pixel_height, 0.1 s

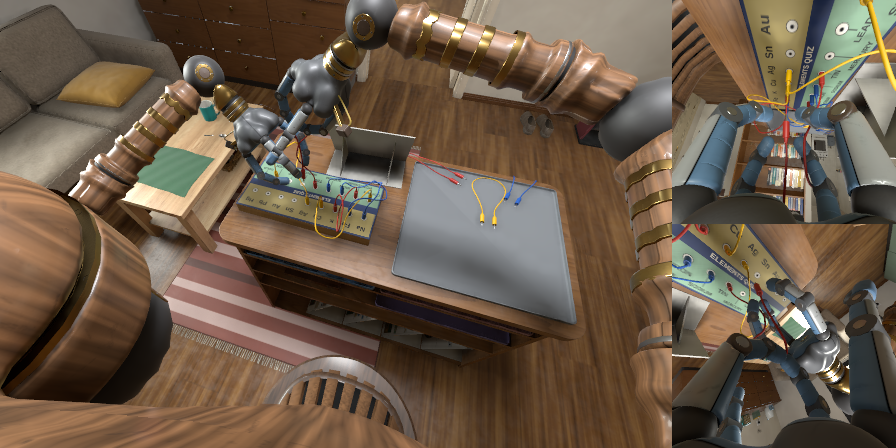R -99 422 559, -55 82 17, -78 -57 25, 0, tips 0 -9 165, 123 0 175, 0 6 166, -116 0 177. L -113 546 535, 62 74 -26, -30 53 79, 51, tips 0 35 179, 35 0 179, 0 -35 179, -35 0 179. Base. Camera 722, 0 83 55, 100 0 0

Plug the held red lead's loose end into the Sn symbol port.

R293123300t500508493i506500496m500487491r500500500 L284167177500500500500t500500500i501500500m500500500r501500500 B500500500
